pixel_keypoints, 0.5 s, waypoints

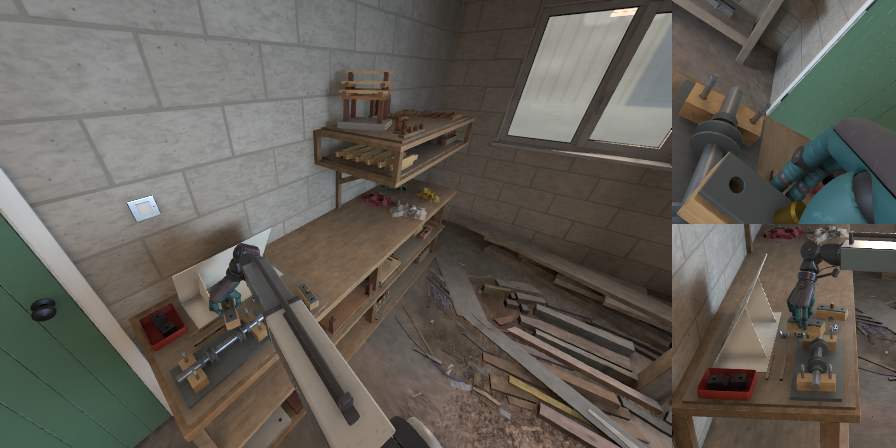R -392 311 870, 1 85 53, -86 27 -43, 39, tips 15 15 122, 24 69 123, 6 69 123, -8 28 64, -17 31 56. Base. Camera 1684, 0 -85 -53

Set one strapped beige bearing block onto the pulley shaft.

R330657316352685335337702325t502525494i498487498m500487496r500500500l501500501 B500500500
